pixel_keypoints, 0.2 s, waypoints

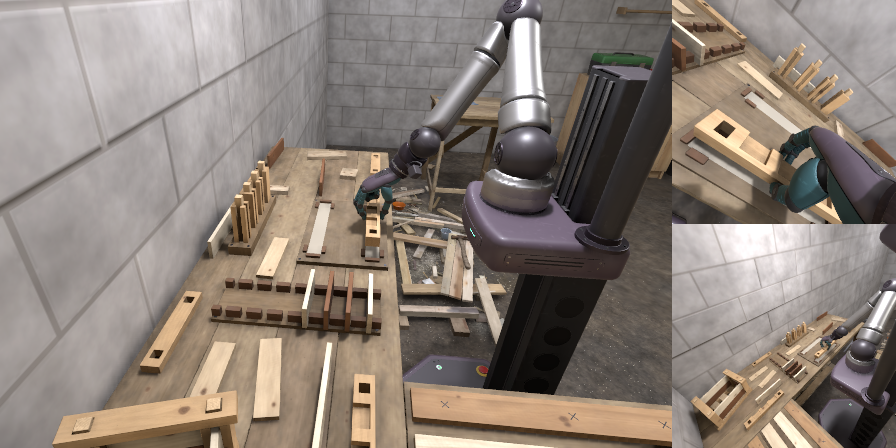R 102 -26 1115, -3 86 51, -100 -7 6, 31, tips 15 25 124, 24 70 125, 7 70 125, -10 43 56, -22 42 51. Base. Camera 606, 3 -86 -51

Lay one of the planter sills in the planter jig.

R540432503543492503531491503t502522493i499489497m500491496r500499500l501500500 B500500500
